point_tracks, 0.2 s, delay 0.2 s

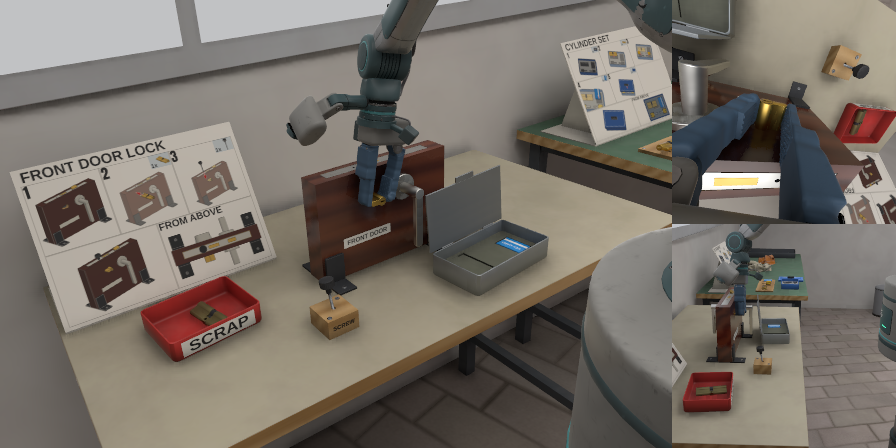R 58 -48 1075, -9 94 33, -84 10 -54, 32. Camera 1379, -7 -89 -44
0: (374.3, 132.0, 1.036)
1: (378.0, 195.9, 1.089)
2: (355.3, 198.1, 1.062)

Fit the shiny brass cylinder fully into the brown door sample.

0: (374.8, 132.2, 1.035)
1: (381.8, 195.8, 1.092)
2: (352.3, 198.7, 1.056)
